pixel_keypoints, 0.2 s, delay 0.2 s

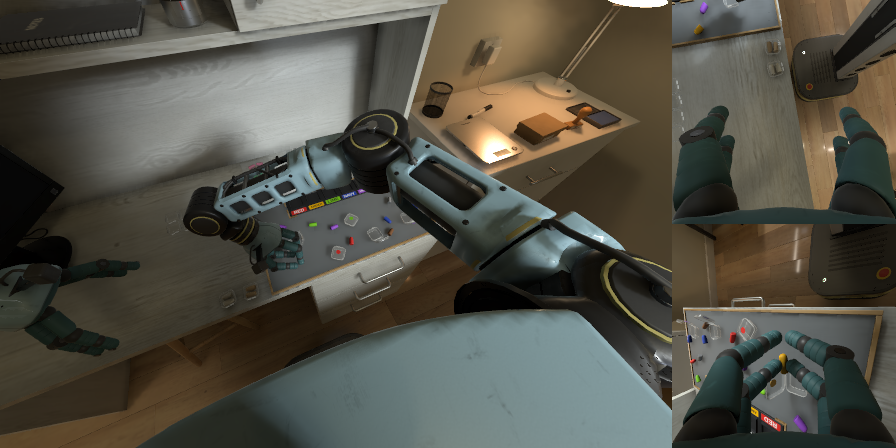R -100 80 547, 56 46 68, -77 59 24, 2, tips 19 -9 131, 19 9 131, -19 10 131, -19 -10 131. L -381 138 384, 41 41 81, 21 82 -52, 112, tips 19 66 131, 19 -66 131, -19 -66 131, -19 66 131. Base. Head -22 57. Camera 563, 0 -54 -84

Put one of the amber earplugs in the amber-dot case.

R419514510460543510456547507t500499500i500500500m500498499r500501500 L165601500 B500500500
